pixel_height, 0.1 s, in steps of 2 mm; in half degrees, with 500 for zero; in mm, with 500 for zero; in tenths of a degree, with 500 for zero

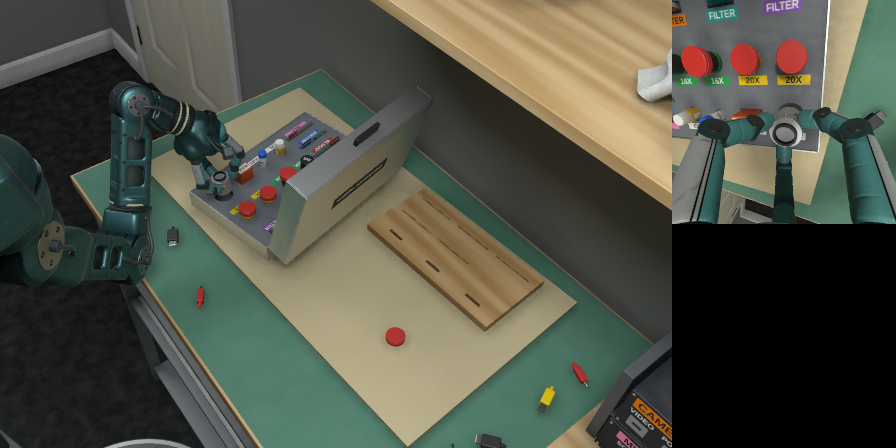R -209 945 963, 24 97 6, -93 25 -27, 30, tips 0 -21 152, 22 13 152, -21 12 152. Base. Camera 1900, 1 75 67, 100 -1 0

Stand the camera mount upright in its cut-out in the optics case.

R220178475500499501485t500510496i487493494m513492494 B500500500
